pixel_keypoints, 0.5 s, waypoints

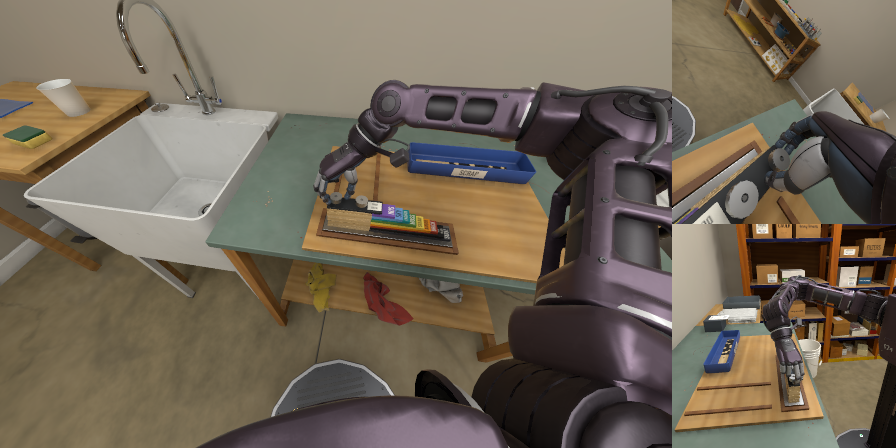R 3 -60 484, 1 62 78, -99 14 -9, 29, tips 13 18 105, 20 60 105, 5 60 105, -8 33 55, -18 33 50. Base. Camera 1303, 0 -62 -79

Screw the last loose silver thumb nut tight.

R499384503507448523490468481t500500500i500500500m500500500r500500499l500500500 B500500500
